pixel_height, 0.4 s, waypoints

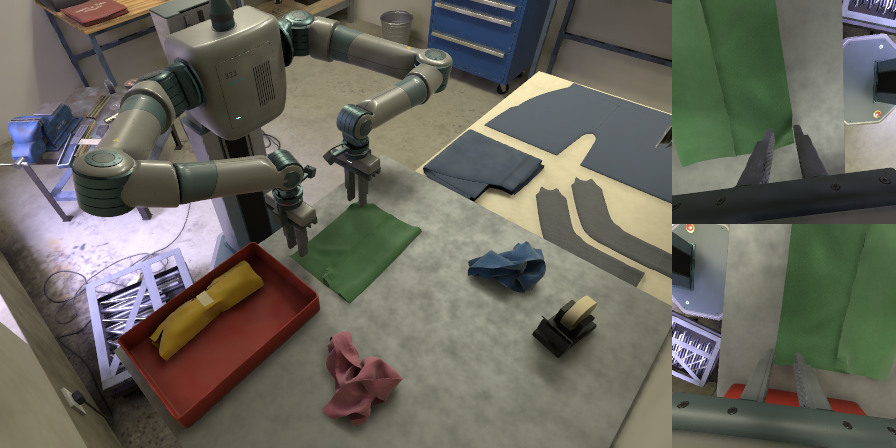R -144 850 712, 0 100 0, 74 0 -68, 32. L 16 851 884, 0 100 0, -74 0 68, 31. Base. Camera 887, -4 73 68, 100 5 0

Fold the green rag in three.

R297251014501500501500 L355203013 B500500500
